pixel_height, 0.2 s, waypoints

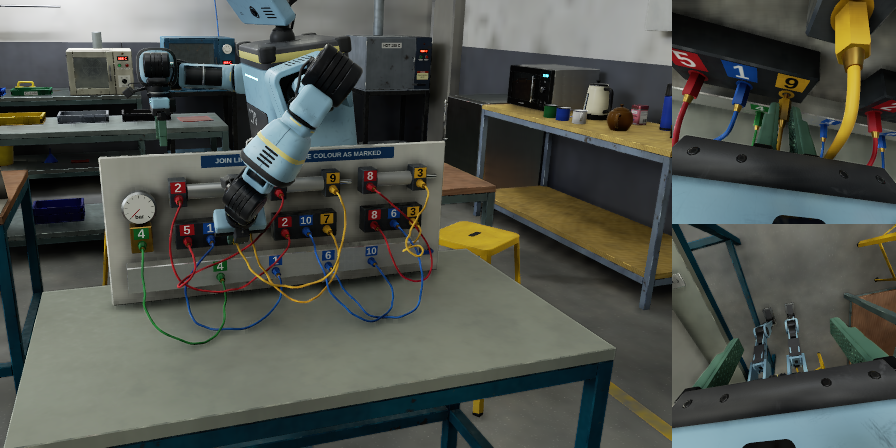R -503 345 1891, 0 100 0, -33 0 94, 110. L -230 501 1458, -22 66 72, 95 -1 30, 14. Base. Camera 671, 0 30 95, 100 -1 0

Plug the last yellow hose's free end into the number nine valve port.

R161137326500500500500 L234235171503500500486 B500500500
